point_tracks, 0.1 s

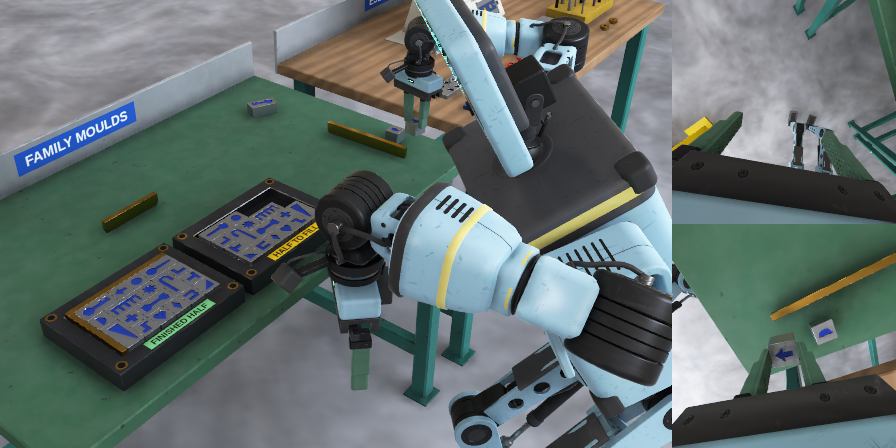R 188 -247 1941, 0 82 57, -66 -43 61, 35. L 21 154 1038, 0 82 57, -12 -57 81, 110. Base. Camera 997, 0 -82 -57
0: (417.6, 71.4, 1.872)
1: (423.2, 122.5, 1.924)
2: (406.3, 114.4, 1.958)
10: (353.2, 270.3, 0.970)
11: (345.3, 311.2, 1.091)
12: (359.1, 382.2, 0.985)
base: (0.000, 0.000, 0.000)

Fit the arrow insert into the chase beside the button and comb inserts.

0: (399.7, 71.7, 1.833)
1: (401.1, 120.9, 1.896)
2: (393.6, 118.5, 1.906)
10: (352.9, 270.3, 0.970)
11: (345.0, 311.1, 1.091)
12: (358.8, 382.2, 0.985)
